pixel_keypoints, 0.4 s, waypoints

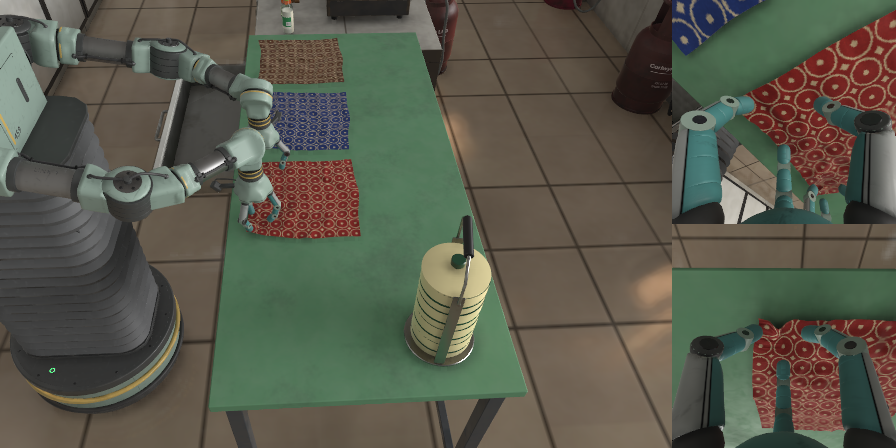R -206 -18 1388, -1 68 74, 45 -65 61, 51, tips 0 -36 148, 28 15 148, -28 15 148. L -203 -167 1518, -1 67 75, 100 -4 5, 77, tips 0 46 147, 40 -23 146, -40 -23 146. Base. Camera 1847, 1 -67 -74

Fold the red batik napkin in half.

R422431506416500501436464512t500490499i512507499m487508498 L426367507444416507414418507t500501500i500500500m500500500 B500500500
